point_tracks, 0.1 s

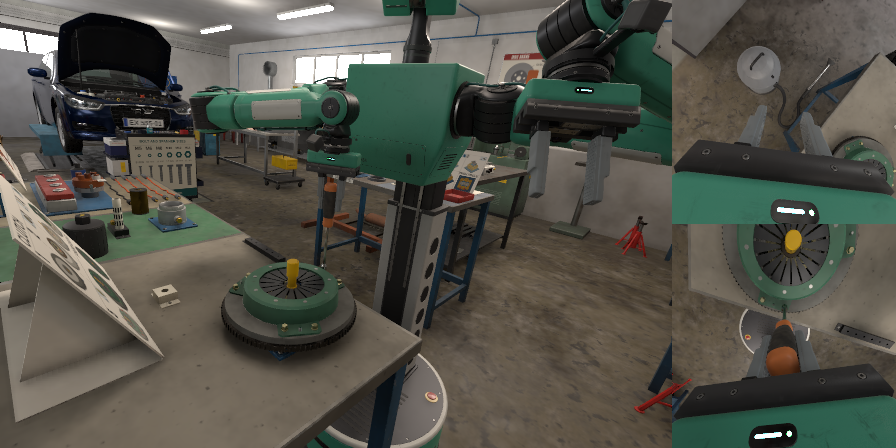R -14 -45 759, -10 94 33, -95 -18 24, 29. L 255 -39 370, -20 97 -16, -96 -16 22, 45. Base. Camera 445, 9 -94 -33
0: (333.9, 150.4, 0.720)
1: (339.1, 205.2, 0.754)
2: (318.8, 201.6, 0.765)
10: (573.2, 91.1, 0.389)
11: (531.9, 184.3, 0.378)
12: (596.8, 192.5, 0.363)
base: (0.000, 0.000, 0.000)

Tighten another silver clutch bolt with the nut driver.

0: (334.2, 150.3, 0.721)
1: (331.9, 204.5, 0.753)
2: (325.6, 202.2, 0.765)
10: (573.2, 91.2, 0.389)
11: (531.9, 184.4, 0.377)
12: (596.8, 192.6, 0.363)
